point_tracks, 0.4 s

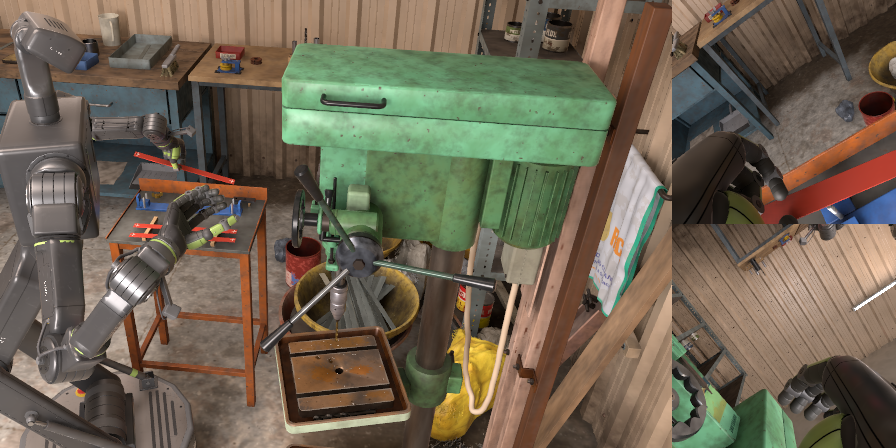R -208 -23 1179, 86 -45 26, -45 -39 80, 60, tips 15 9 124, 21 84 125, 4 84 125, -12 85 122, -27 87 109. L -511 -184 2067, 5 84 54, -4 55 -84, 6, tips 17 -31 108, 19 -59 108, 6 -45 63, -10 -43 56, -22 -42 51. Base. Camera 1864, 4 -84 -54
0: (165.2, 240.0, 1.148)
1: (231.0, 219.1, 1.147)
2: (218.0, 203.1, 1.211)
3: (0.015, 0.009, 0.124)
4: (0.021, 0.084, 0.125)
5: (0.004, 0.084, 0.125)
6: (-0.012, 0.085, 0.122)
7: (-0.027, 0.087, 0.109)
10: (172.7, 133.7, 2.001)
11: (178.7, 168.9, 2.056)
12: (180.6, 165.2, 2.077)
13: (0.017, -0.031, 0.108)
14: (0.019, -0.059, 0.108)
15: (0.006, -0.045, 0.063)
16: (-0.010, -0.043, 0.056)
17: (-0.022, -0.042, 0.051)
base: (0.000, 0.000, 0.000)

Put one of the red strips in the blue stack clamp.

0: (165.2, 240.0, 1.148)
1: (231.1, 219.2, 1.147)
2: (218.0, 203.1, 1.211)
3: (0.015, 0.010, 0.124)
4: (0.021, 0.083, 0.125)
6: (-0.012, 0.084, 0.122)
10: (173.1, 136.3, 2.007)
11: (179.3, 170.9, 2.064)
12: (180.8, 168.0, 2.081)
13: (0.019, -0.039, 0.103)
14: (0.020, -0.052, 0.105)
15: (0.006, -0.045, 0.062)
16: (-0.011, -0.043, 0.055)
